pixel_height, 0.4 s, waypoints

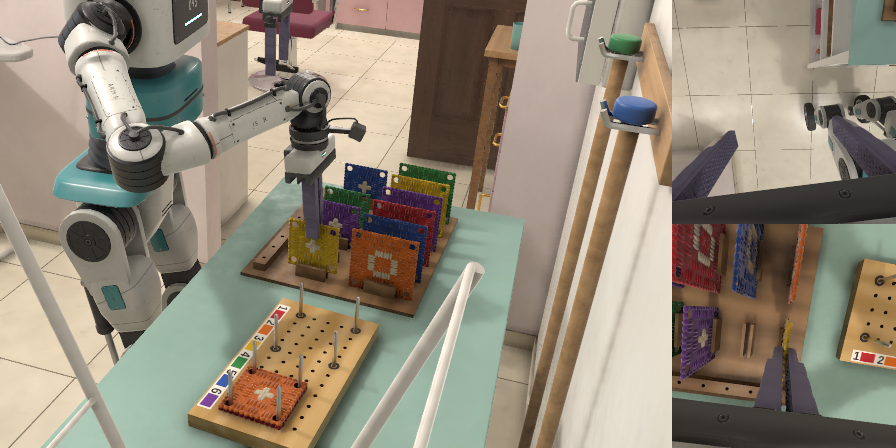R -2 665 1191, 9 100 -3, -33 0 -94, 5. L -118 553 1850, 0 100 0, -17 0 -99, 128. Base. Camera 775, 3 48 88, 100 -6 0

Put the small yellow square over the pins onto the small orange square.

R310214151490493496495 L276062222 B500500500
